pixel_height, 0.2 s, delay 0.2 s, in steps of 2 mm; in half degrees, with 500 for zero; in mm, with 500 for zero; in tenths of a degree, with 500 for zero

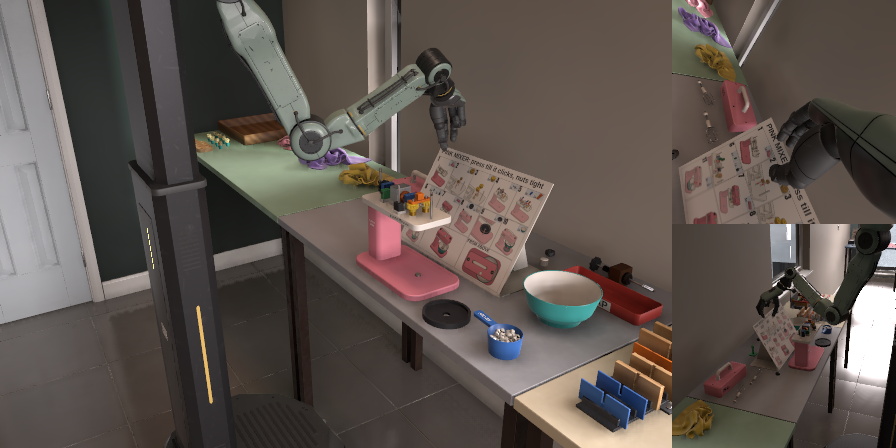R 287 439 1620, 14 99 5, 38 -10 92, 42, tips 19 26 149, 31 86 150, 8 87 150, -13 48 80. Base. Camera 1549, -1 39 92, 100 3 0

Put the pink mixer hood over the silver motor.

R439137543501530510501t500500500i500500500m500500500r500500500 B500500500
